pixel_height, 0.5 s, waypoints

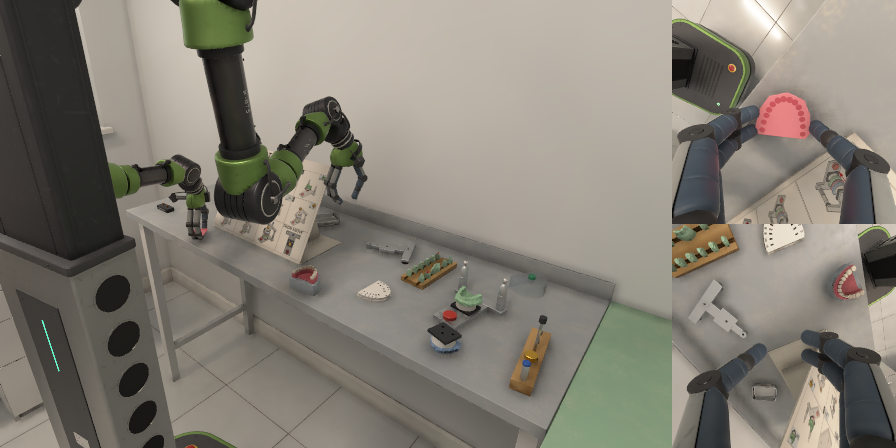R 29 423 1122, 0 100 -1, -86 0 -51, 37, tips 0 -27 145, 12 26 147, -12 26 147. L -440 613 1301, 0 100 -3, 6 3 100, 54, tips 0 36 145, 12 -34 146, -12 -36 147. Base. Camera 639, 0 41 91, 100 0 0

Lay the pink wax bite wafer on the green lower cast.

R345195217500500500501t500500500i500500500m500500500 L192187191501455501485t500495500i500505499m500505500 B500500500
